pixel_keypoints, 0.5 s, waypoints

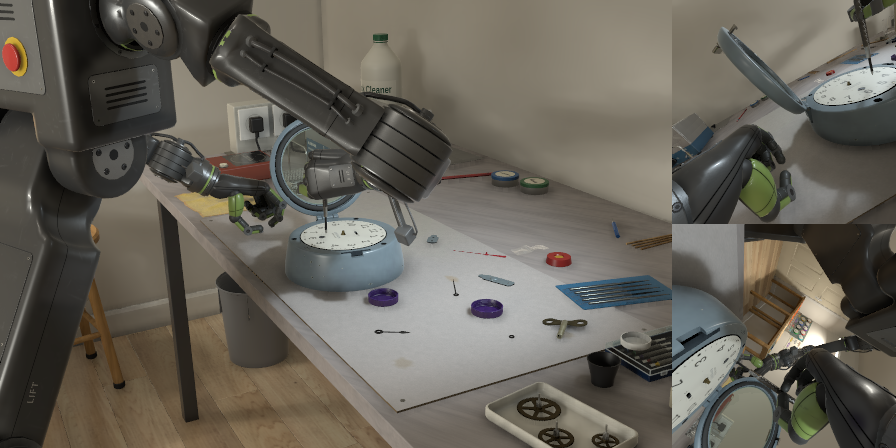R -24 -72 1389, -19 -12 97, -97 18 -16, 0, tips 18 36 107, 19 52 108, 7 45 63, -10 43 56, -22 42 51. L -128 14 1585, 40 89 22, -86 45 -23, 3, tips 17 -34 107, 18 -60 107, 6 -43 74, -10 -40 66, -21 -39 59. Base. Camera 554, -4 -94 -33

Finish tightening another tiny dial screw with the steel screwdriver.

R517442504474439490465444483t502514493i504485488m500500500r500500499l501499501 L405424500425514500438504500t500500500i500500500m500500499r500500500l500500500
